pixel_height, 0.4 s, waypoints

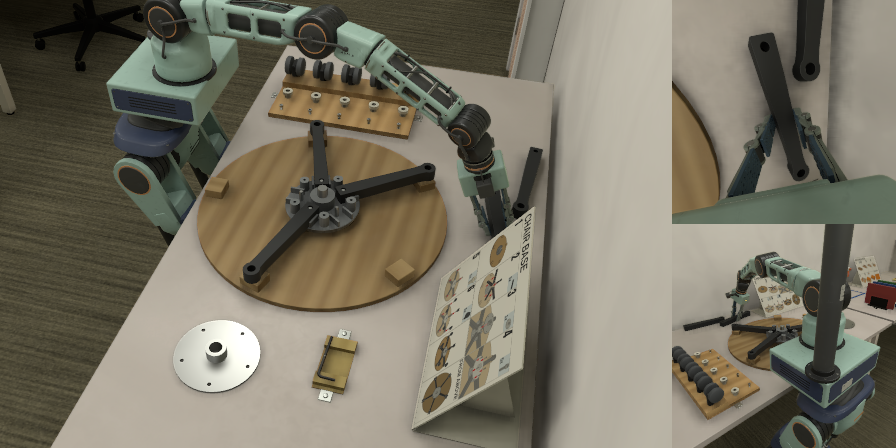R 374 1098 1129, 36 93 -2, 93 -36 -4, 34. Base. Camera 1116, 1 70 71, 100 -1 0

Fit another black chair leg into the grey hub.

R496223017500498500483 B500500500
